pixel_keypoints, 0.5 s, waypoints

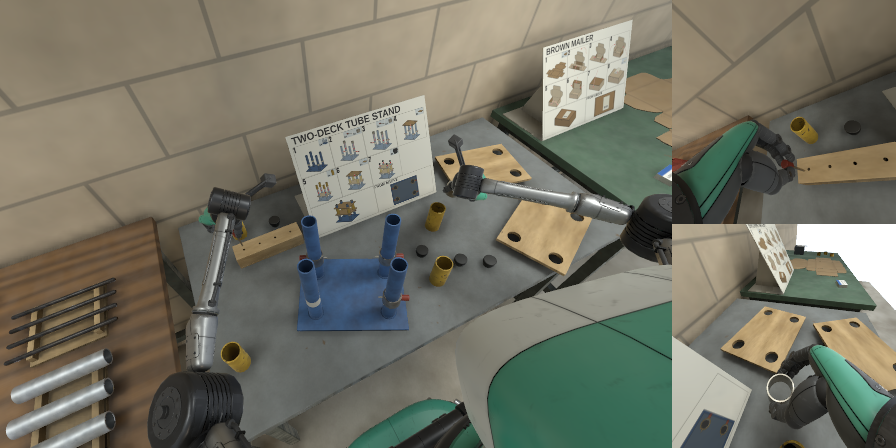R 340 -103 910, -22 13 97, 94 -23 24, 37, tips 15 20 124, 24 71 125, 6 72 125, -10 41 57, -22 41 52. L -252 18 797, 5 61 79, 72 52 -45, 5, tips 15 -36 124, 24 -54 125, 6 -57 125, -10 -42 56, -22 -42 52. Base. Camera 770, -4 -61 -79

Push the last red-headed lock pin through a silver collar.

R659369343616404358628397361t501510498i500494499m500494499r500502499l500501499 L369519426412563406408561409t501490497i498504499m501505498r500498499l500500499 B500500500
